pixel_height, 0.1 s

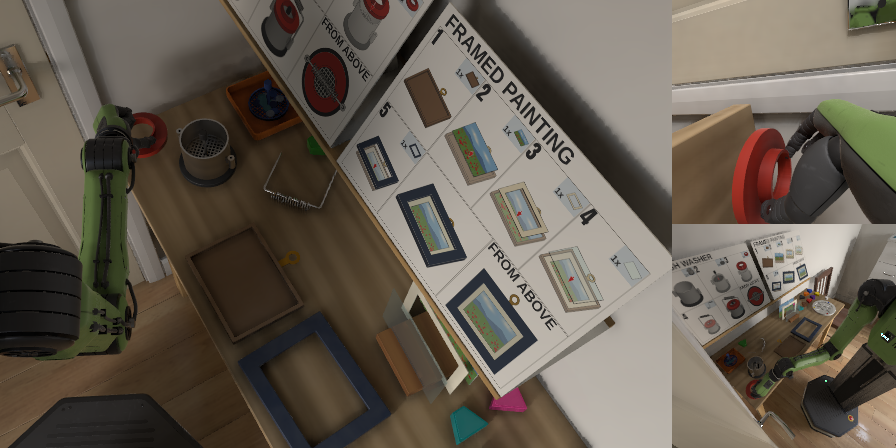R -317 1194 823, 46 72 52, -75 0 66, 33, tips 15 14 124, 15 80 125, 6 44 65, -10 41 57. Base. Camera 1257, 5 88 46, 100 -6 0

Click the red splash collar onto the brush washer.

R142116112500503500485t501524496i502476496m500501498r500501499 B500500500
